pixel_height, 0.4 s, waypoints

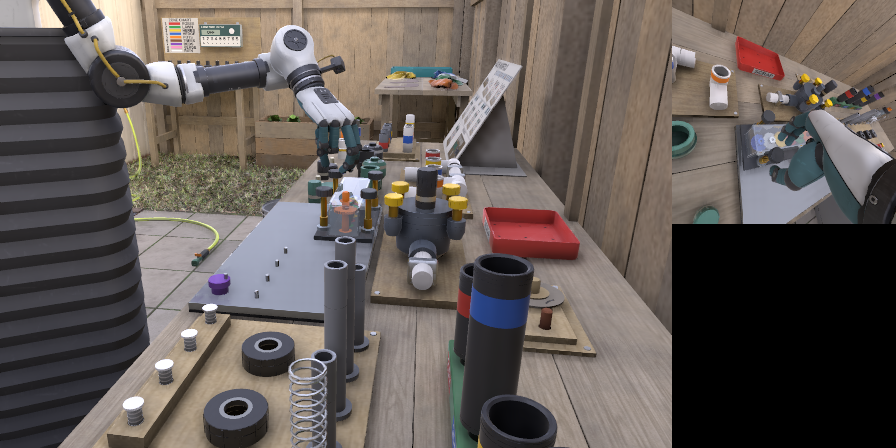R 1 219 969, 0 100 0, 69 0 -73, 40, tips 15 19 124, 24 74 125, 6 74 125, -10 40 66, -22 40 59. Base. Camera 326, 0 33 94, 100 0 0

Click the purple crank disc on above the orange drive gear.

R297175118500522500501t500500500i500500500m500500500r500500500l501499501 B500500500
